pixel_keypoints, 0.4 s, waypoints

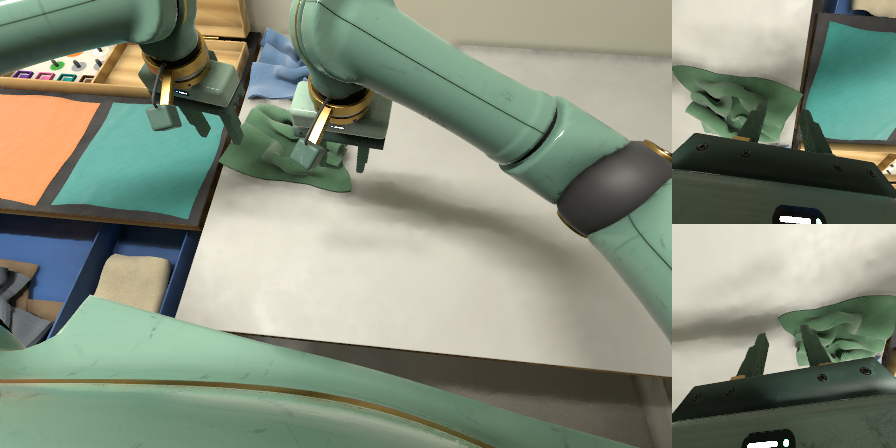R 8 -94 469, 2 36 93, -98 -18 9, 46. L -181 -144 498, 1 36 93, -96 -24 10, 46. Base. Head 14 63. Camera 1288, 0 -45 -89

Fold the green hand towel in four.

R505317499 L350268499 B508499500 E499499
